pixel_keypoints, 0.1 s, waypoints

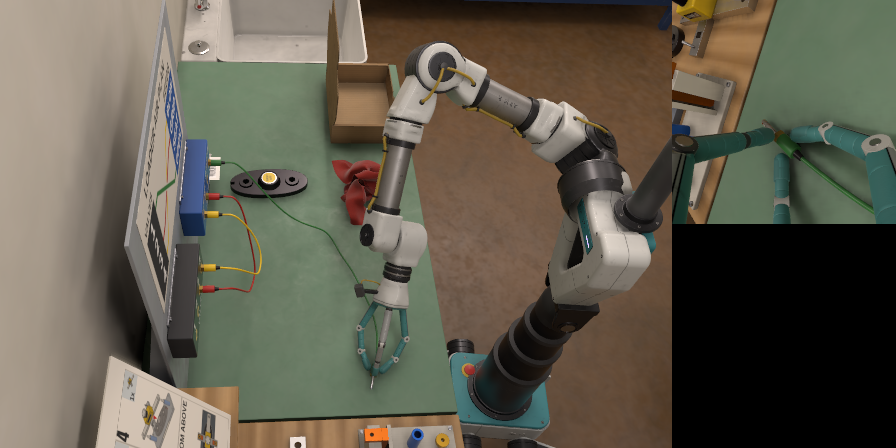R 86 315 1390, -21 97 13, 10 -11 99, 19, tips 0 -17 200, 14 5 199, -15 6 199. Camera 1314, 7 -58 -81

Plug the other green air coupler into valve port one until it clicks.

R550637501538719499538709504t500500500i502506501m498505501
